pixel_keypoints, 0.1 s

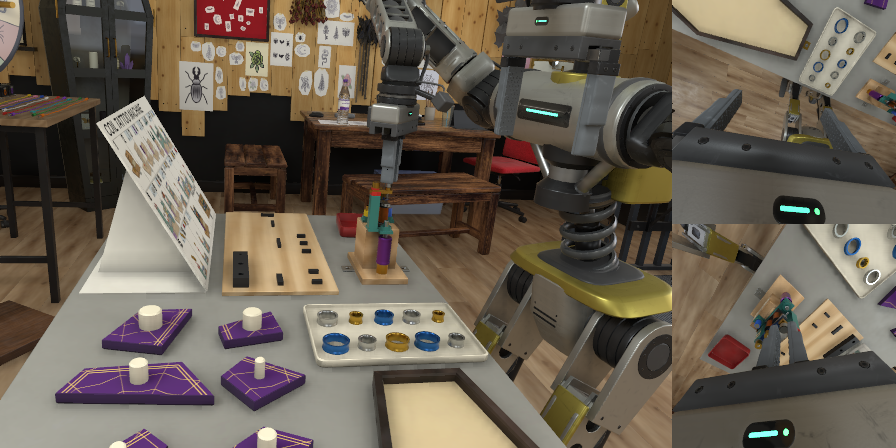R 92 -84 933, -7 95 30, -43 24 -87, 12. L 212 -94 562, -7 95 30, -35 -31 89, 110. Base. Camera 383, 7 -95 -30

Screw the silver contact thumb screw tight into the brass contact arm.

R560320500554424498549428502 B500500500
